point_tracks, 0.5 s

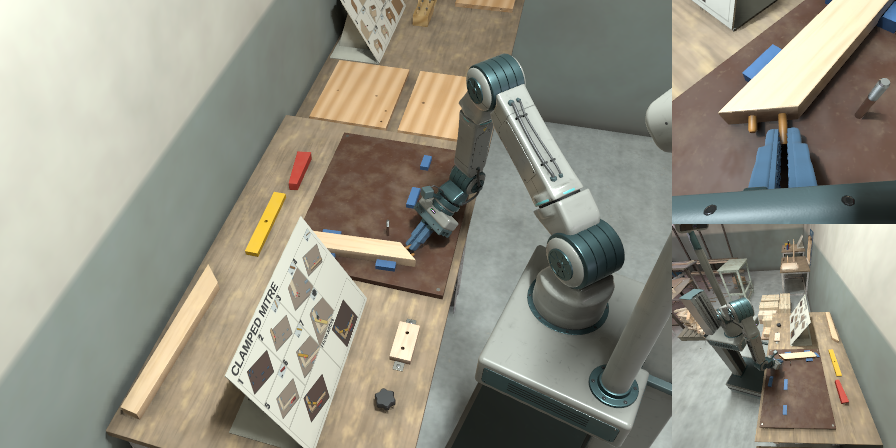R 200 52 1717, -57 76 31, -50 -63 60, 6. Base. Camera 1346, -5 -67 -74
0: (440.6, 207.8, 1.679)
1: (414.7, 246.3, 1.709)
2: (409.0, 239.8, 1.725)
base: (0.000, 0.000, 0.000)

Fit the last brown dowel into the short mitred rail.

0: (436.1, 210.1, 1.675)
1: (409.6, 247.9, 1.706)
2: (405.2, 243.0, 1.718)
